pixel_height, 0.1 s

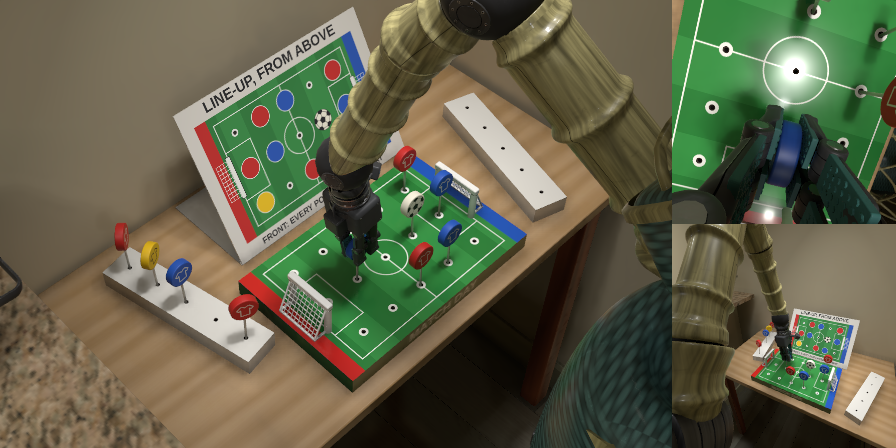R 44 1340 1094, 12 99 10, 70 -1 -72, 14. Camera 1462, 0 76 65, 100 0 0

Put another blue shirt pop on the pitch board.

R359246120500500500497
